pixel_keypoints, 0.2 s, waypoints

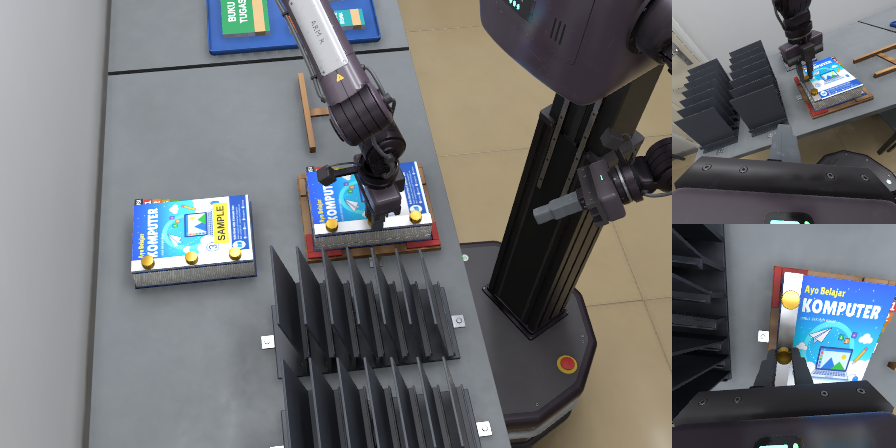R 67 -10 1444, 0 58 81, -31 -77 55, 21. L 332 -15 1318, -86 36 36, 12 -55 83, 0. Base. Camera 1252, 0 -58 -82

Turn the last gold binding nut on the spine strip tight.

R540426501536496504537483497 L776443500 B500500500
